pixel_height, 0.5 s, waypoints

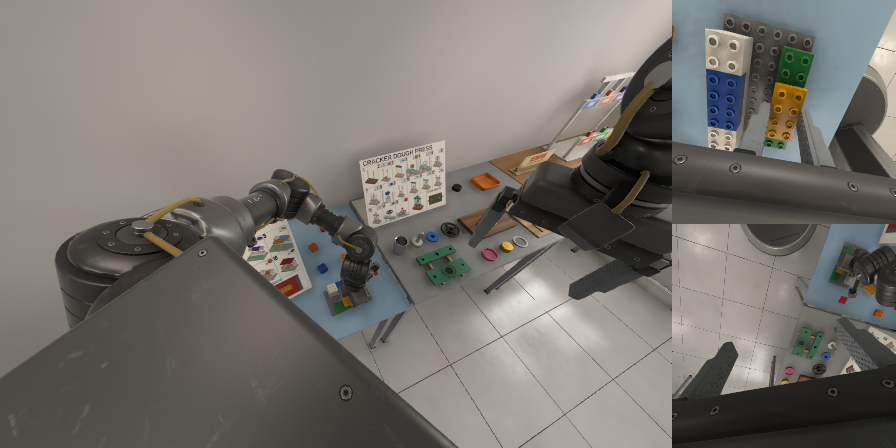R 247 255 151, 0 100 0, -78 0 62, 110. L 55 752 299, 0 100 0, 37 0 -93, 31. Base. Camera 806, 0 77 64, 100 0 0

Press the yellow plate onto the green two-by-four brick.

R524260550 L351299042501500499486 B500500500
